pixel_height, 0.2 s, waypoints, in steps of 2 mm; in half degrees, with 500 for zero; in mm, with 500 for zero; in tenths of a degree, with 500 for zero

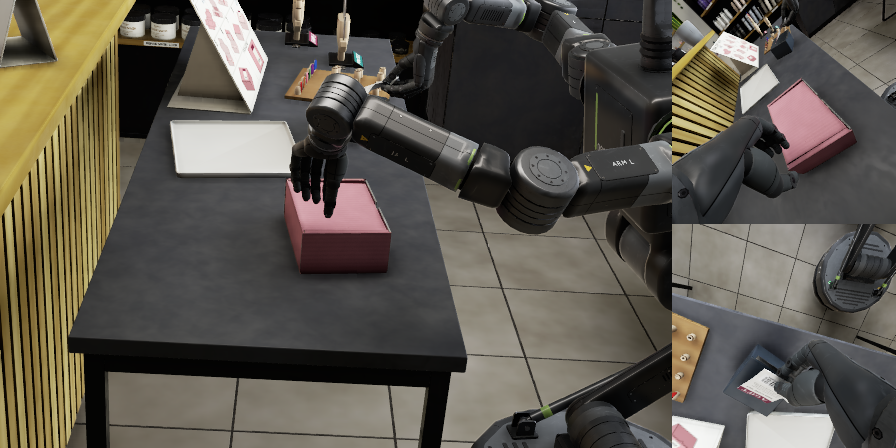R 166 686 2145, -78 54 31, 50 84 -20, 0, tips 16 42 124, 24 51 126, 4 54 125, -12 47 122, -28 49 109. L 35 680 1498, 0 100 -1, 16 -1 -99, 36, tips 15 -21 124, 21 -72 126, 4 -72 125, -13 -73 122, -28 -75 109. Base. Camera 1614, 3 43 90, 100 -7 0

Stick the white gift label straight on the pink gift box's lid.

R390068480500500500501t501520492i496486494m500495497r500500500l500500500 L325201467500500500501t500501500m500500500r500500500l500500500 B500500500
